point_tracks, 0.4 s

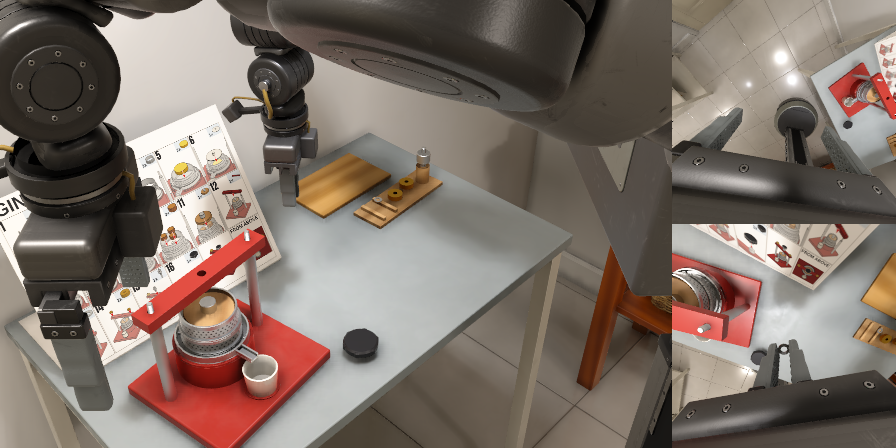R -71 -46 1196, 3 79 61, 14 -61 78, 15. L -158 74 550, 3 79 61, 1 -61 79, 110. Base. Camera 909, -2 -79 -61
0: (284.5, 126.3, 1.123)
1: (287.6, 199.8, 1.182)
2: (291.8, 186.8, 1.210)
10: (75.9, 189.5, 0.477)
11: (134.3, 267.2, 0.601)
12: (90.8, 398.3, 0.498)
base: (0.000, 0.000, 0.000)

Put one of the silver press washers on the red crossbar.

0: (242.7, 139.4, 1.051)
1: (249.9, 216.1, 1.112)
2: (250.7, 203.6, 1.136)
10: (76.5, 190.0, 0.477)
11: (134.7, 267.5, 0.602)
12: (91.4, 398.7, 0.499)
